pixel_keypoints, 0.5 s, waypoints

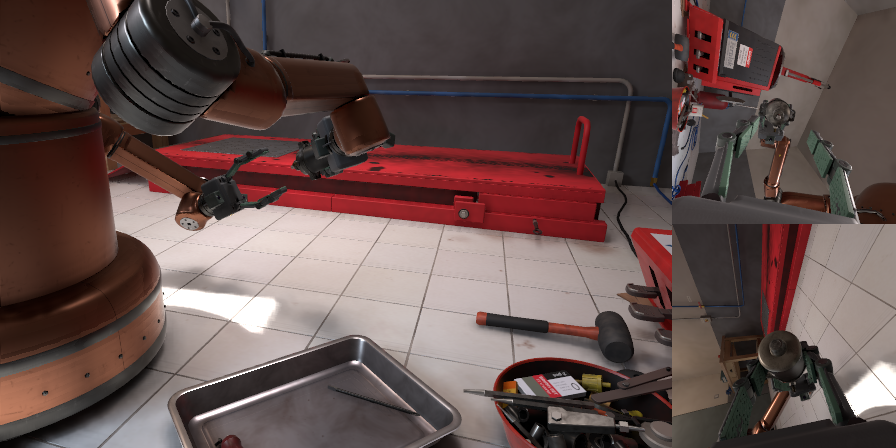R -27 -146 992, -25 2 97, 31 95 6, 54. L -152 -116 1065, 80 -33 -50, -42 -90 -9, 85. Camera 535, 1 -95 -31

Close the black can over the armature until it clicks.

R507428491501413498499459493 L391454507418395508438457508
